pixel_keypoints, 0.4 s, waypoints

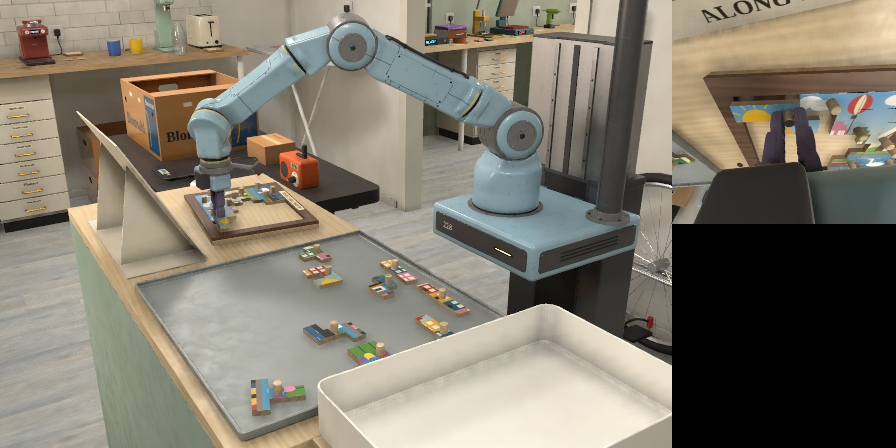R -252 -29 1513, 2 93 36, -54 -29 79, 10. Base. Camera 1417, -2 -93 -36

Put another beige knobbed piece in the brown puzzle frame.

R379404501386485504382481499 B500500500
